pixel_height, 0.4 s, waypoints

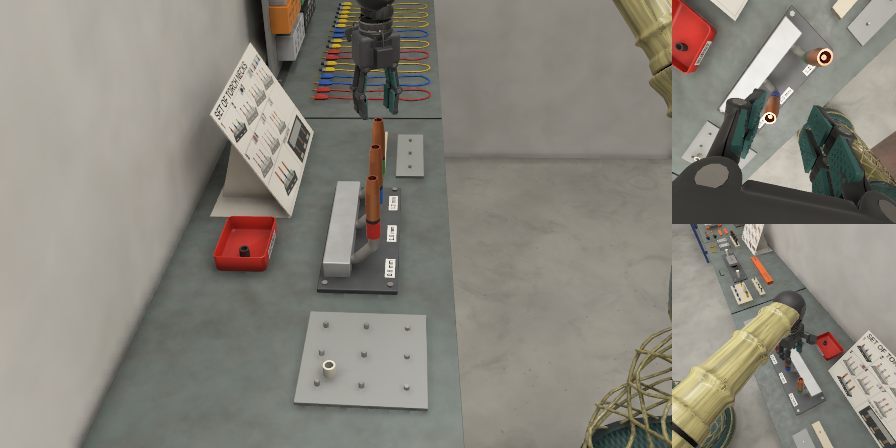R 53 577 1225, -1 100 0, 95 1 32, 50. Base. Camera 879, -3 58 82, 100 5 0

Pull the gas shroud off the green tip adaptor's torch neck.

R377098278500500500500
